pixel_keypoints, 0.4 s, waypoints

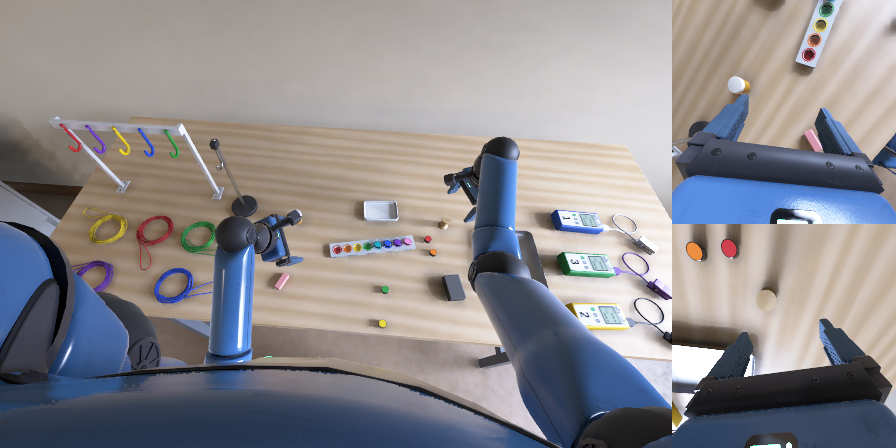R 378 -60 880, -3 47 88, -29 -85 45, 94. L -118 47 770, 33 11 94, 31 93 -22, 94. Camera 803, 0 -52 -85

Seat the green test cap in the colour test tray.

R641433501620483511625455491 L429520499460556500448495500
